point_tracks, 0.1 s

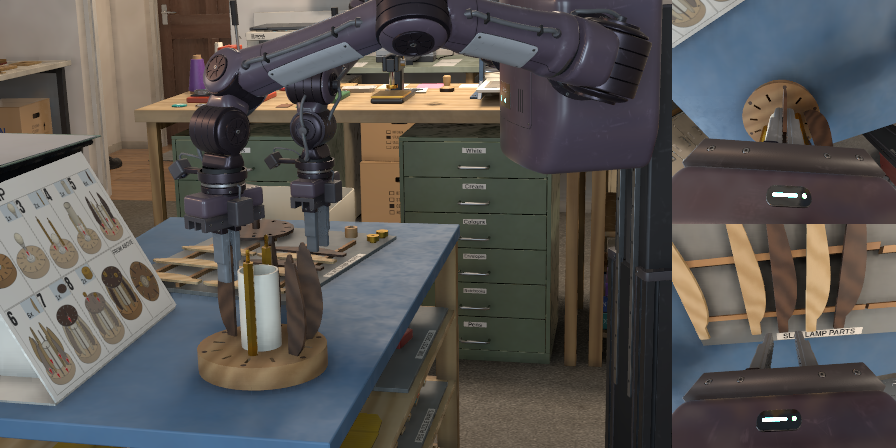R -32 33 2007, 4 97 24, 42 -23 88, 31. L -155 70 1611, 4 97 24, 69 -20 69, 4. Base. Camera 574, -4 -97 -24
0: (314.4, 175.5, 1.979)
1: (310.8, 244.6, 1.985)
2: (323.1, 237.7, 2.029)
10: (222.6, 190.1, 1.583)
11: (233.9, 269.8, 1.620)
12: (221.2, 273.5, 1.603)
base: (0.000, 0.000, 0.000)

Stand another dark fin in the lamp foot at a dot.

0: (314.3, 175.5, 1.979)
1: (310.7, 244.7, 1.985)
2: (323.0, 237.8, 2.030)
10: (222.9, 194.0, 1.583)
11: (233.0, 273.8, 1.619)
12: (222.4, 277.0, 1.605)
